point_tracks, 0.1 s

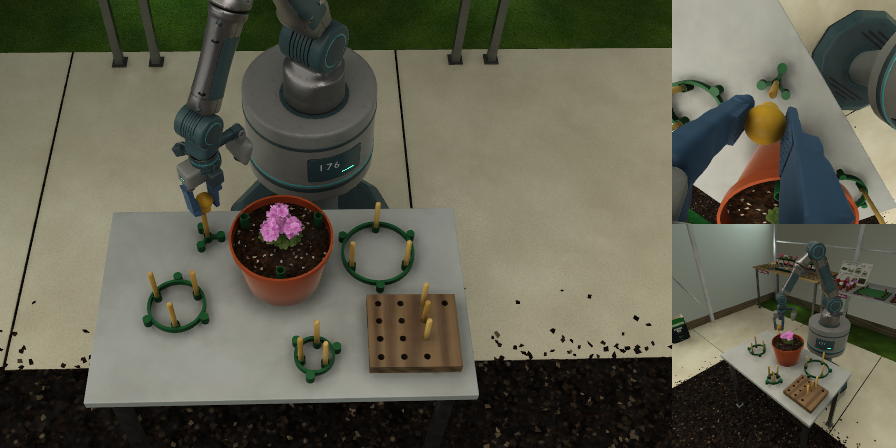R -280 -54 1874, -2 58 81, 77 -51 38, 34. Base. Camera 1657, 2 -58 -82
0: (204.9, 165.2, 1.776)
1: (200.8, 205.2, 1.863)
2: (220.9, 193.1, 1.884)
base: (0.000, 0.000, 0.000)

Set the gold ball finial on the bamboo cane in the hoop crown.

0: (203.9, 166.4, 1.783)
1: (206.2, 202.3, 1.877)
2: (213.5, 197.9, 1.885)
